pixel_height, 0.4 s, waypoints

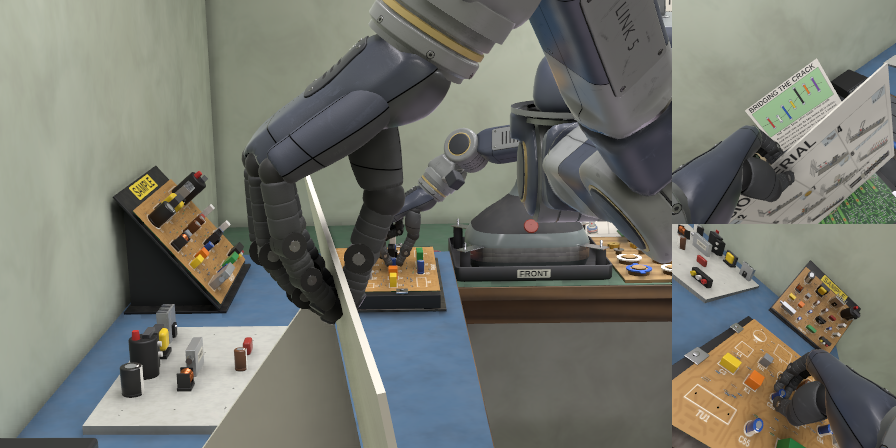R 92 472 1752, -11 99 0, -99 -11 2, 3, tips 15 38 124, 23 57 125, 6 54 125, -10 43 56, -22 42 51. L -5 154 520, 6 99 8, 100 -5 -7, 0, tips 15 -39 124, 20 -52 125, 5 -50 124, -12 -48 121, -28 -50 109. Base. Camera 531, -1 22 97, 100 3 0

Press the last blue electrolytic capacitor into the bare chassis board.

R393260054500500500497t499514495i498491497m500494498r500500500l500500500 L335282378t503466481i498524486m500509495r501503498l500500500 B500500500
